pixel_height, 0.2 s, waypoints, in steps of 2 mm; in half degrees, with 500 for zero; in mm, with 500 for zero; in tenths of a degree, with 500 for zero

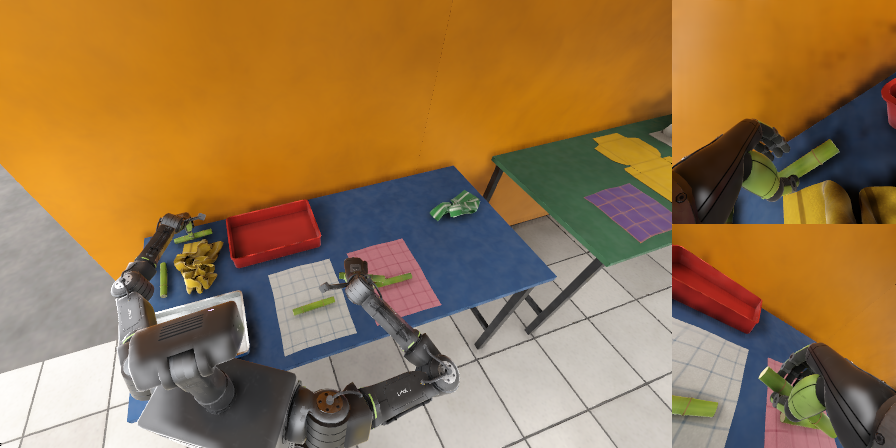R 32 959 614, -2 97 26, -3 -26 97, 20, tips 18 31 124, 21 66 126, 4 65 125, -12 64 122, -28 62 109. L -653 1058 919, -4 99 10, 35 11 -93, 35, tips 15 -21 125, 21 -72 126, 4 -72 126, -13 -72 122, -28 -74 109. Base. Camera 1909, -1 74 67, 100 2 0

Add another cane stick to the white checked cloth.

R349275475500500500485t501531487i499480493m500492497r500495498l500500500 L191231422499500500499t500500500i500500500m500500500r500500500l500499500 B500500500
